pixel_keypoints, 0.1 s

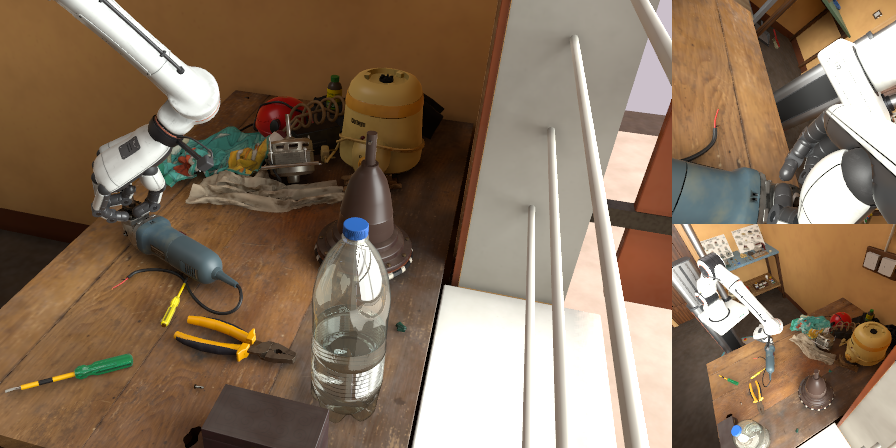R -401 -14 1212, -17 64 75, -89 22 -39, 0, tips 24 53 155, 26 81 157, 9 62 105, -14 57 94, -30 55 84. Base. Camera 1511, 3 -83 -56

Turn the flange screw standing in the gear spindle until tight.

R289424499300486499290490500t500505500i500494500m500500499r500500499l500500500 B500500500
